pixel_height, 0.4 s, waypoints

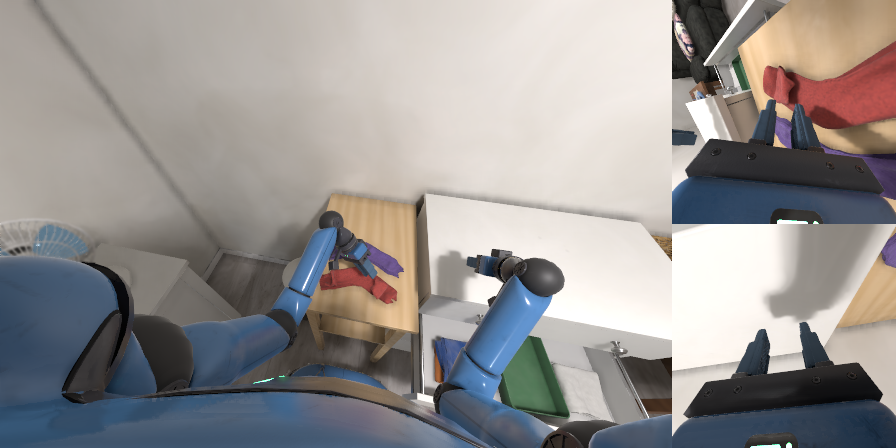R 430 597 324, 12 81 57, -98 0 21, 44. L 112 690 340, 57 74 -36, -53 66 53, 24. Base. Head 11 52. Camera 1054, 0 78 62, 100 0 0

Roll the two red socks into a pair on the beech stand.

R479262456 L371273366523496520503 B500500500
